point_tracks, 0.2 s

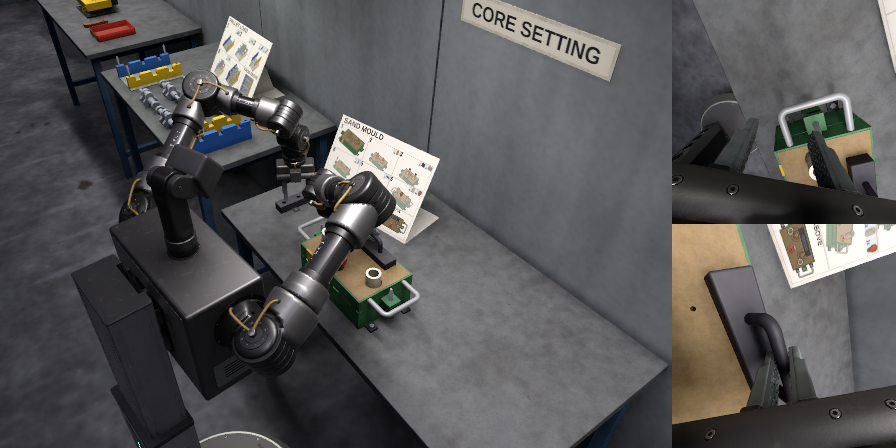R 108 31 1681, 54 36 76, 63 -77 -8, 13. L -119 -88 1752, 1 77 64, 100 -6 5, 56. Base. Camera 1269, -1 -77 -64
0: (350.7, 218.6, 1.589)
1: (368.4, 238.0, 1.682)
2: (375.5, 229.5, 1.679)
10: (293.8, 160.9, 1.676)
11: (308.5, 193.3, 1.754)
12: (283.5, 194.7, 1.750)
base: (0.000, 0.000, 0.000)

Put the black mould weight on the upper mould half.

0: (350.0, 218.8, 1.587)
1: (366.1, 240.2, 1.681)
2: (376.7, 227.4, 1.677)
10: (293.4, 160.8, 1.675)
11: (308.2, 193.3, 1.753)
12: (283.2, 194.7, 1.749)
